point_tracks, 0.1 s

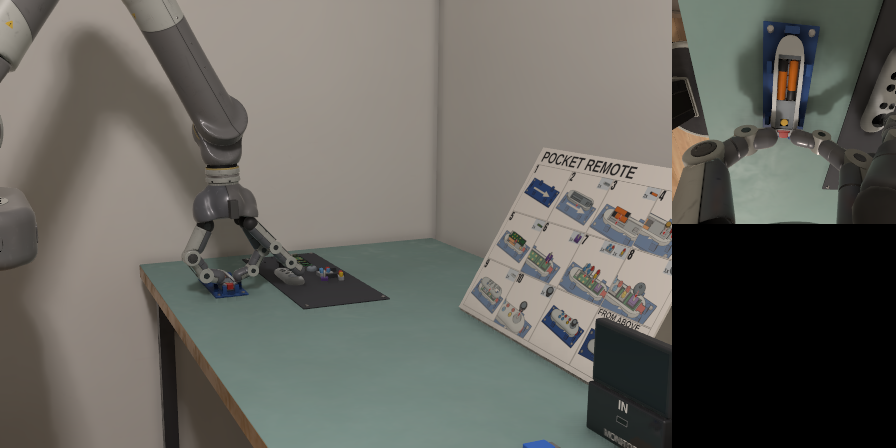R -191 100 1500, 4 98 17, 92 -10 38, 15, tips 0 -20 158, 30 124 157, 0 18 161, -30 123 159. Camera 404, -1 -98 -19
0: (224.1, 213.0, 1.479)
1: (218.7, 280.4, 1.493)
2: (237.6, 278.0, 1.506)
3: (0.000, -0.020, 0.158)
4: (0.030, 0.124, 0.157)
5: (0.000, 0.018, 0.161)
6: (-0.030, 0.123, 0.159)

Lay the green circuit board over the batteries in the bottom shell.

0: (224.2, 211.8, 1.480)
1: (218.8, 279.3, 1.494)
2: (237.6, 276.8, 1.507)
3: (0.000, -0.021, 0.158)
6: (-0.030, 0.125, 0.157)
